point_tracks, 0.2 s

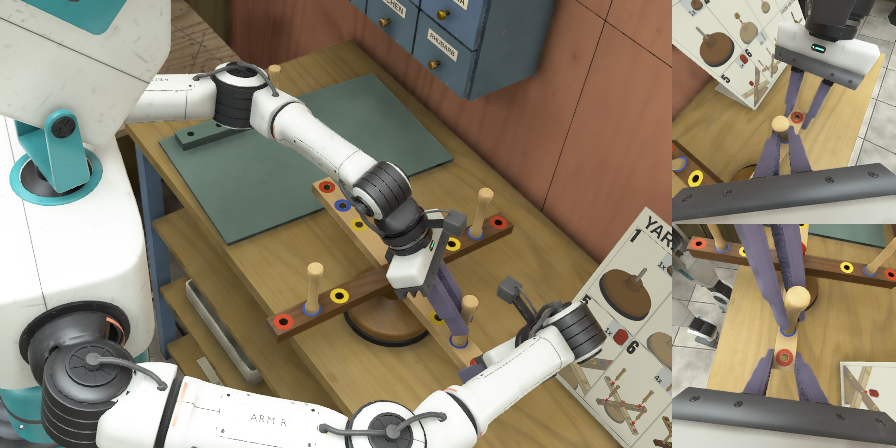R 212 215 1349, -31 32 90, 84 -35 41, 36. L 182 142 1338, 47 72 51, -32 68 -66, 14. Base. Camera 2002, 7 -68 -73
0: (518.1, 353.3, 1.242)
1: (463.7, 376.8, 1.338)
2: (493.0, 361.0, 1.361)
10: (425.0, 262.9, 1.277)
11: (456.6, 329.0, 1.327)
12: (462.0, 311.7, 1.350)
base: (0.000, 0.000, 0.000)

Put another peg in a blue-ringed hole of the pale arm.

0: (518.1, 353.6, 1.242)
1: (473.2, 371.8, 1.345)
2: (483.7, 366.1, 1.354)
10: (425.1, 262.9, 1.277)
11: (454.3, 336.8, 1.317)
12: (464.4, 304.2, 1.360)
